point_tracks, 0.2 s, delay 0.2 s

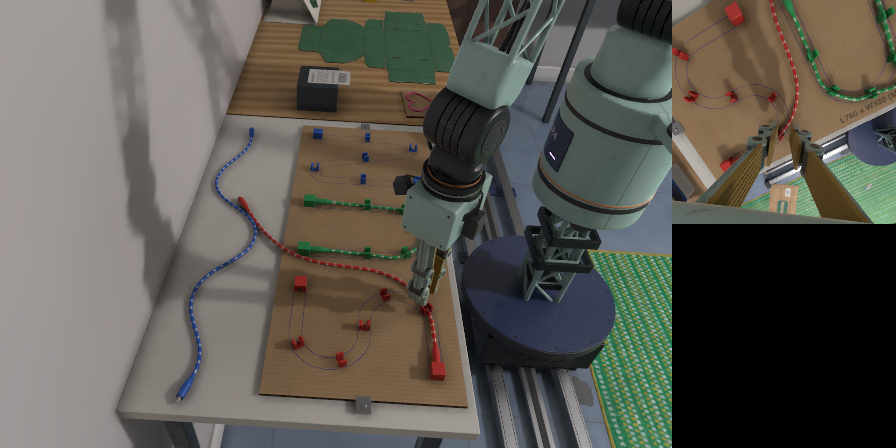R 158 111 911, -4 72 69, 62 -52 58, 23. Camera 757, 4 -72 -70
0: (435.5, 238.5, 0.828)
1: (417.1, 292.8, 0.899)
2: (429.7, 278.5, 0.924)

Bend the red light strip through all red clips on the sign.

0: (440.1, 242.8, 0.818)
1: (429.5, 300.3, 0.885)
2: (425.6, 279.7, 0.918)
